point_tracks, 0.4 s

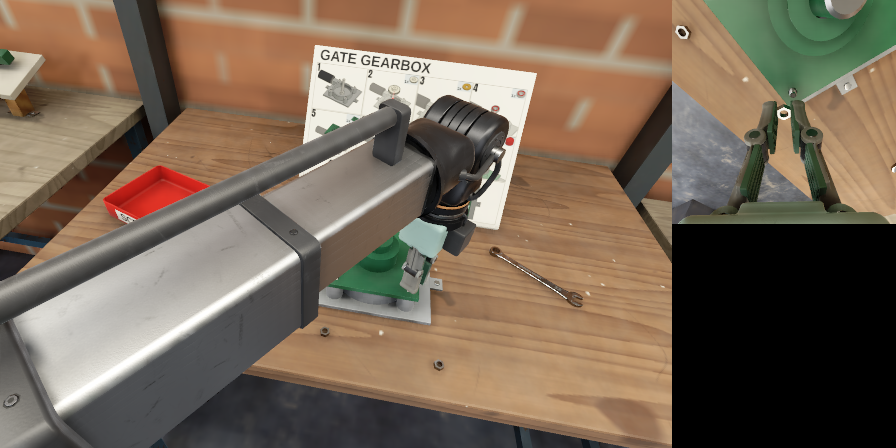R 115 77 549, -7 73 68, 67 -47 58, 12. Base. Camera 512, 6 -73 -68
0: (434.6, 214.2, 0.467)
1: (408.0, 282.5, 0.539)
2: (420.3, 270.2, 0.558)
base: (0.000, 0.000, 0.000)

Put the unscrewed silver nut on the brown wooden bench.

0: (431.2, 256.7, 0.454)
1: (403.9, 312.1, 0.537)
2: (418.3, 315.5, 0.534)
